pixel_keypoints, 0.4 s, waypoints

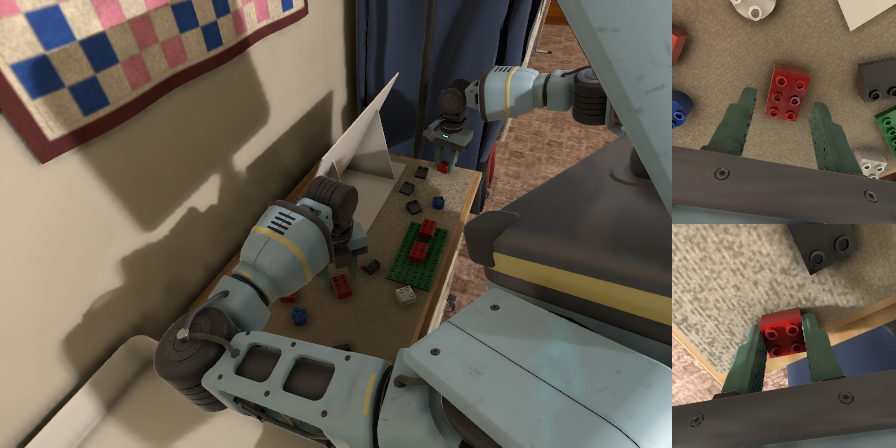R 318 -172 1075, 6 73 68, -74 -42 52, 30. L 7 109 769, 7 72 69, 95 -26 18, 46. Base. Camera 668, -7 -72 -69

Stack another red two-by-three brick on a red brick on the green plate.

R613356501610413508603410493 L500530527519581524490594525 B500500500
